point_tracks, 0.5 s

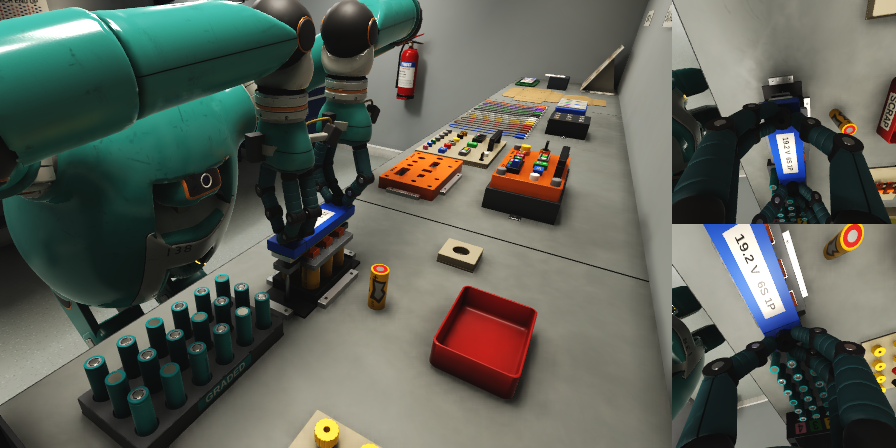R -68 6 528, -4 88 48, 64 39 -67, 12, tips 0 -16 144, 12 15 145, -12 12 145. L 7 -47 633, -4 88 46, 75 33 -57, 12, tips 0 15 145, 12 -14 146, -12 -15 146. Base. Camera 383, 4 -88 -47
0: (281.6, 138.7, 0.471)
1: (277.1, 222.6, 0.539)
2: (290.6, 232.3, 0.518)
3: (0.000, -0.016, 0.144)
4: (0.012, 0.015, 0.145)
5: (-0.012, 0.012, 0.145)
10: (343.6, 117.3, 0.578)
11: (347.5, 196.5, 0.624)
12: (332.1, 190.5, 0.643)
13: (0.000, 0.015, 0.145)
14: (0.012, -0.014, 0.146)
15: (-0.012, -0.015, 0.146)
base: (0.000, 0.000, 0.000)

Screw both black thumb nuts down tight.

0: (282.8, 137.8, 0.471)
1: (288.7, 223.6, 0.536)
2: (280.0, 229.7, 0.520)
3: (0.000, 0.013, 0.128)
4: (0.012, -0.007, 0.135)
5: (-0.012, -0.007, 0.136)
10: (342.6, 117.1, 0.578)
11: (336.5, 195.5, 0.625)
12: (340.6, 191.0, 0.642)
13: (0.000, -0.012, 0.130)
14: (0.012, 0.006, 0.137)
15: (-0.012, 0.005, 0.137)
